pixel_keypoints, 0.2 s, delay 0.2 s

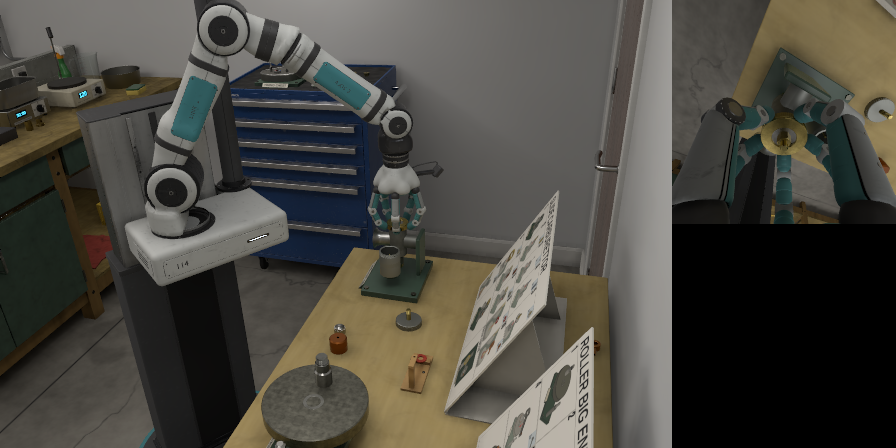R 146 -5 1481, 7 88 46, -70 38 -61, 46, tips 0 -31 147, 30 -9 147, 18 26 147, -18 25 146, -29 -10 146. Base. Camera 831, -7 -88 -46

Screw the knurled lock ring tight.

R559426500570487502550504498t500494500i506498500m504505500r496505501l494498500 B500500500
